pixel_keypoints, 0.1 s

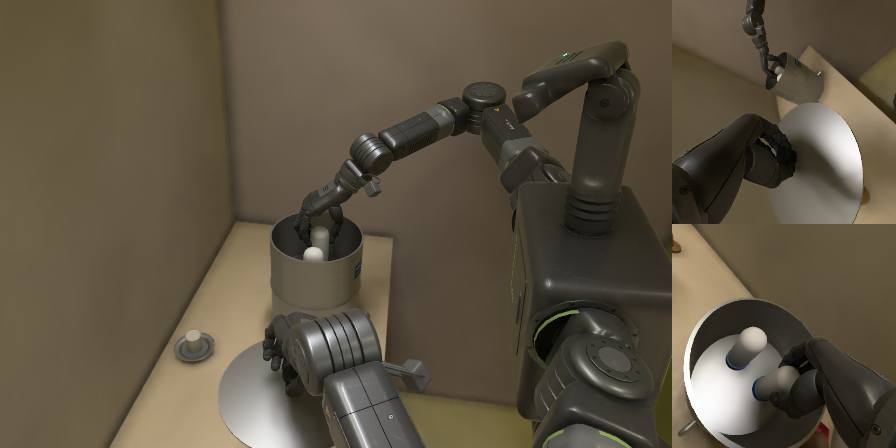R -36 34 1149, -5 84 54, -98 6 -18, 34, tips 16 23 124, 21 72 126, 3 72 126, -12 64 122, -27 67 109. L -56 206 691, -37 74 57, -2 60 -80, 18, tips 14 -32 124, 21 -64 126, 4 -66 125, -12 -60 122, -28 -63 110. Base. Camera 854, 4 -84 -54

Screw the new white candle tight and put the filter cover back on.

R485451500491520499474521501t501521494i500486497m501493498r500500500l500500500 L490643500458738509459716491t502490498i499509497m500503499r500500500l500500500 B500500500
